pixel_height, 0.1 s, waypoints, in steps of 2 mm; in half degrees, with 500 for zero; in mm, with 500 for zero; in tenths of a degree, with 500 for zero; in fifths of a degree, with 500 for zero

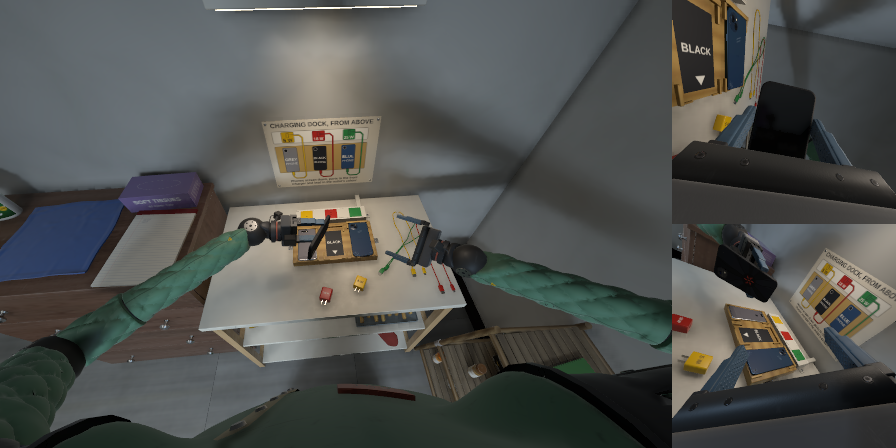R 184 604 454, -81 19 55, 27 -71 65, 107. L -56 625 490, 98 15 14, 15 -99 -2, 77. Base. Head -6 50. Camera 1611, 0 77 64, 100 0 0

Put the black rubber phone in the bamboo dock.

R390234504515486500494 L325229501499501495490 B500500500 E501496
